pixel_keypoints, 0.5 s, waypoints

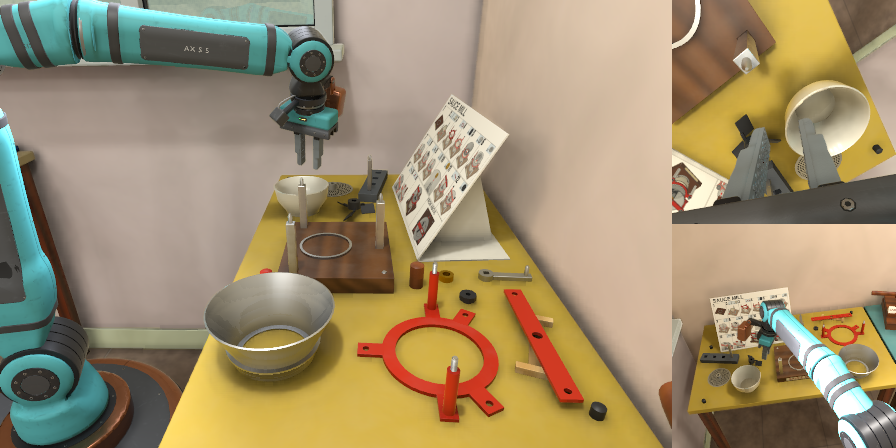R -57 -136 966, -3 78 63, -91 -28 31, 27. Base. Camera 455, -2 -90 -43

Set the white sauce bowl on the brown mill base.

R483344590486425565473414577 B500500500
